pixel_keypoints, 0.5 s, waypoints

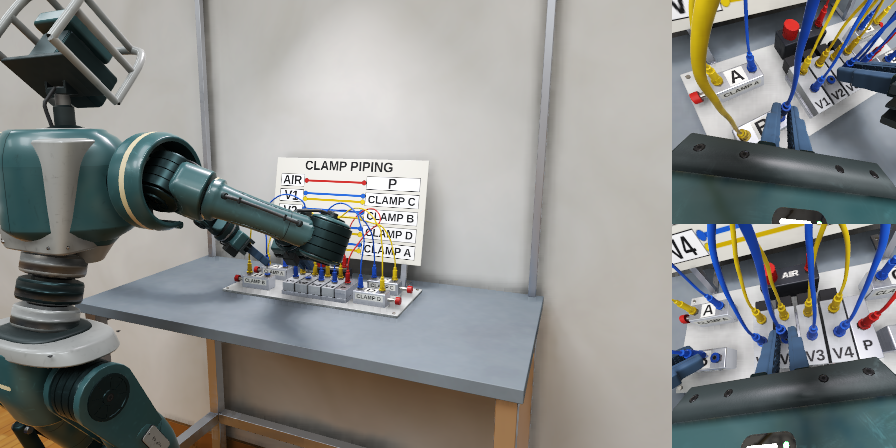R -80 112 1399, 27 54 80, 93 6 -36, 12. L -203 101 1442, 67 60 44, 43 17 -89, 10. Base. Camera 462, -1 -98 -19

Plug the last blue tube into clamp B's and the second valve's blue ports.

R455526500467559498473560502 L395514501428554504427551498 B500499500
